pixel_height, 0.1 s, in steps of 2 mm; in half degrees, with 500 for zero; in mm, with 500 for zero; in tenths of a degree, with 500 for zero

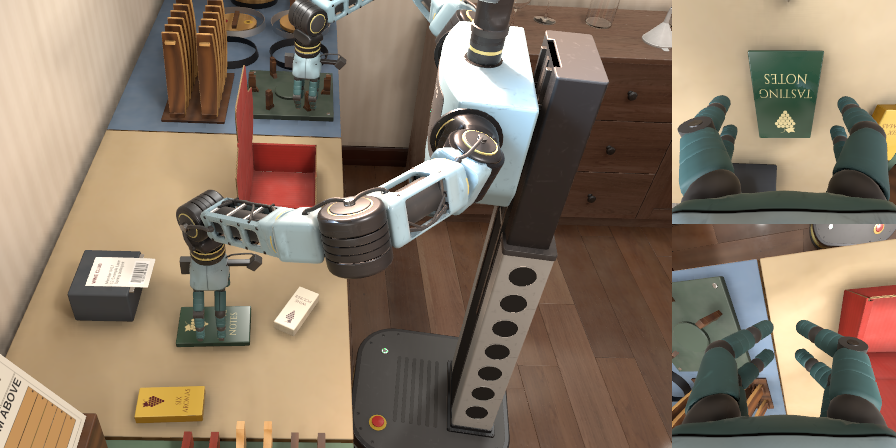R -28 841 1425, 1 100 9, -8 9 -99, 22, tips 19 -18 131, 19 20 130, -19 21 130, -19 -20 130. L -177 924 813, 0 100 0, 6 0 -100, 112, tips 19 64 131, 19 -64 131, -19 -64 131, -19 64 131. Base. Camera 1803, 3 66 75, 100 -5 0

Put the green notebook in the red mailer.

R306098481500500500503t500498501i500501501m500501501r500498501 L214318422500500500499t500500501i500500500m500500501r500500501
